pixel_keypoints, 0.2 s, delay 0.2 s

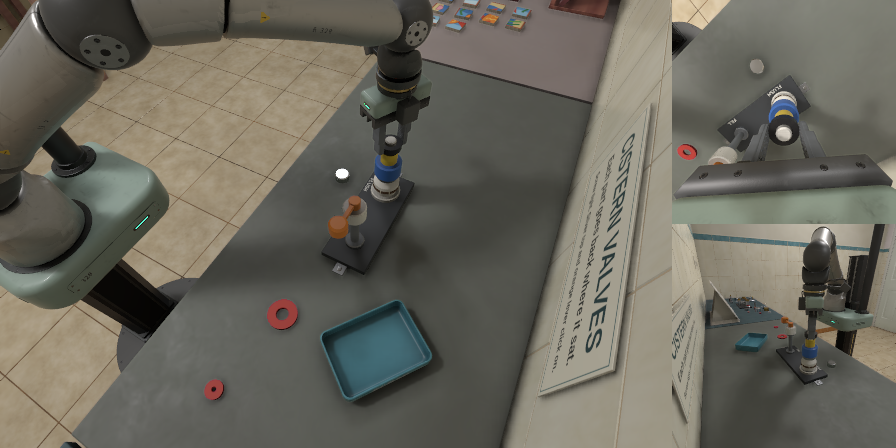R 103 -154 678, 5 55 83, 87 -44 24, 41. Camera 646, -4 -55 -83

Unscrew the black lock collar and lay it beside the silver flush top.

R559291495552389486556360505
